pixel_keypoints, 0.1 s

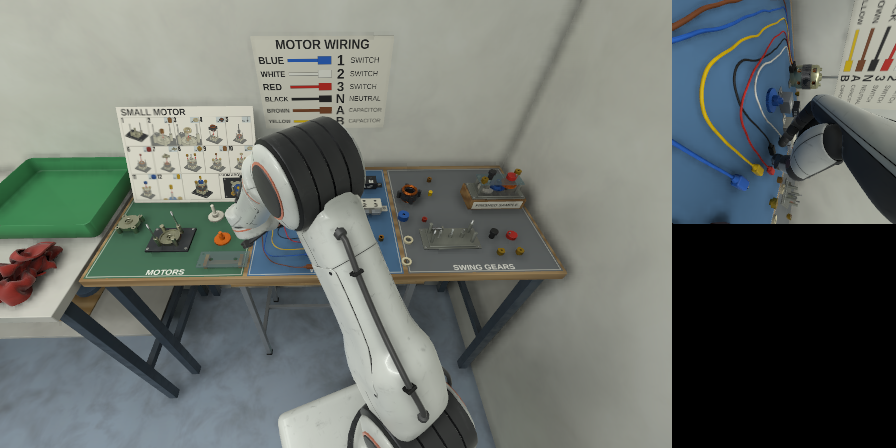R -13 12 930, 76 46 47, 5 -75 66, 6, tips 21 47 176, 22 86 178, 9 62 106, -14 57 94, -31 56 85. Base. Camera 717, 0 -69 -73

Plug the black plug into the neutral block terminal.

R463481509495511512495506505t500500500i500500500m500500500r500499500l501500500 B500500500
